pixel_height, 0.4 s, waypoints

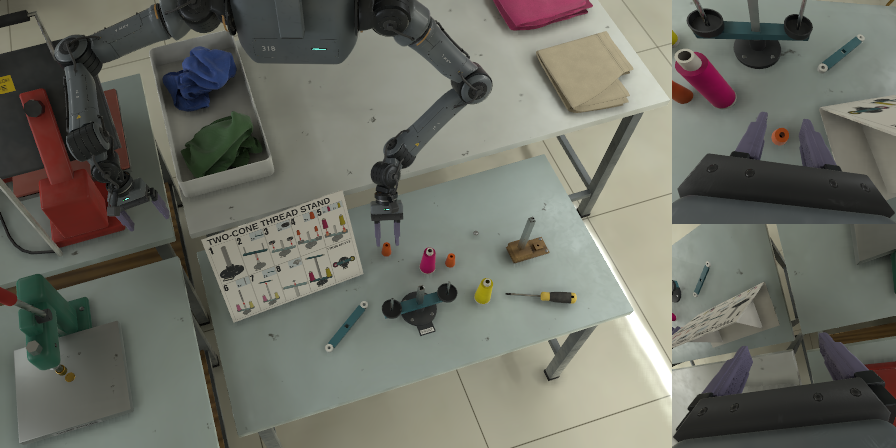R -576 1556 937, 27 94 -19, -95 23 -21, 94. L 75 1820 997, 2 75 -67, -100 0 -3, 46. Base. Camera 1899, -4 86 50, 100 4 0

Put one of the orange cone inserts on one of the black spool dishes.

R147218343 L386237075498500500500 B500500500
